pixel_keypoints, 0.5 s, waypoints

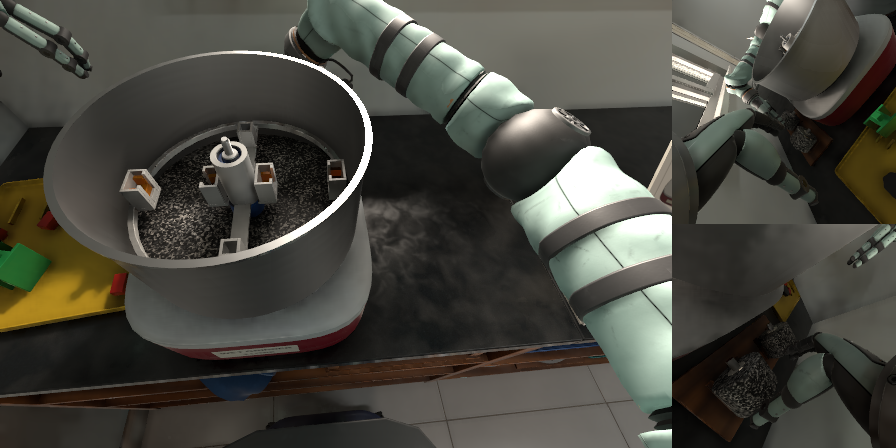R -100 -192 517, -5 32 95, -99 9 -8, 81, tips 12 -10 103, 18 88 105, 4 89 105. L -357 -185 346, -4 36 93, -100 6 -7, 81, tips 12 11 103, 17 -89 104, 3 -89 105. Base. Camera 440, 3 -55 -84

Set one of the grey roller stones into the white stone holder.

R441310610t500500500i500501500m500500500 L104108499t500500501i500500500m500500500 B500500500
